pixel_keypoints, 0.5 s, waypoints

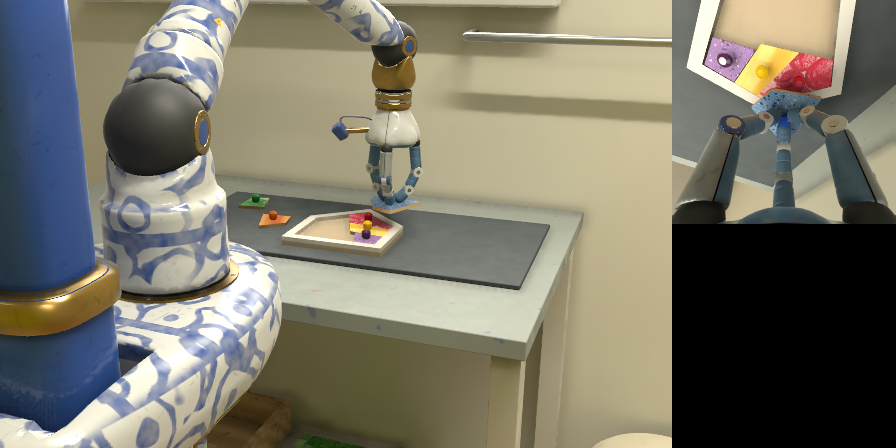R 94 -49 1390, 0 95 32, 31 -31 90, 9, tips 0 -12 146, 12 6 146, -10 6 146. Base. Camera 1240, -1 -95 -31

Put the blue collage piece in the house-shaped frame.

R517352502512456508522454496t500515492i481489487m520488486 B500500500
